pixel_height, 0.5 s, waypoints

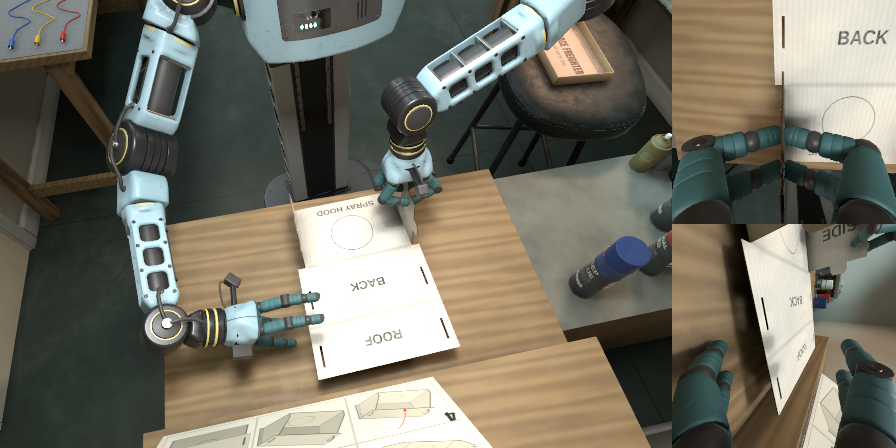R -71 729 203, 89 42 18, 42 -91 9, 112, tips 19 -66 131, 19 66 131, -19 66 131, -19 -66 131. L 126 693 428, 10 98 -15, -98 7 -21, 0, tips 19 5 108, 19 -7 108, -19 -7 108, -19 6 108. Base. Camera 801, -1 88 48, 100 1 0

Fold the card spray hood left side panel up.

R299321072500500501500t500500500i500500500m500499500r500501500 L406199107t500495496i500508494m500507495r500493495 B500500500
